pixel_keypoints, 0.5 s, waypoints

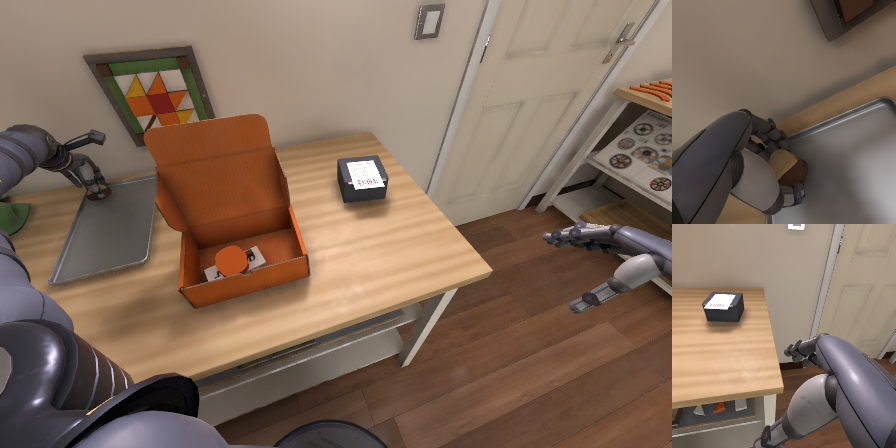R 354 69 421, -54 43 72, 14 -80 58, 96, tips 15 -12 123, 21 106 124, 4 106 125, -13 106 121, -28 104 102. L -652 -99 752, 0 68 73, 53 62 -58, 45, tips 16 -16 124, 21 -73 125, 4 -80 126, -13 -72 122, -27 -73 109. Base. Camera 514, 0 -68 -73

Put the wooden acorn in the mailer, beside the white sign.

R837520499740617503715521496t500500500i500500500m500500500r500500500l500499501 L225371466258439475257425465t498486498i500502500m500510498r500503499l500500500 B500500500
